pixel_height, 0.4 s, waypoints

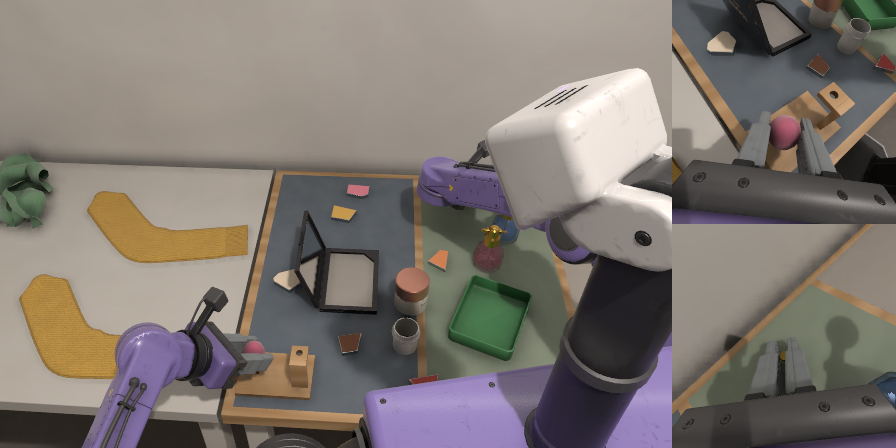R 290 842 988, 54 60 59, 72 3 -69, 11. L -138 818 569, 55 68 48, 65 2 -76, 33. Base. Camera 876, -1 69 73, 100 1 0

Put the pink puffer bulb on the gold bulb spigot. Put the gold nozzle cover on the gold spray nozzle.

R491151125514497546489 L278309128543550532468 B500500500
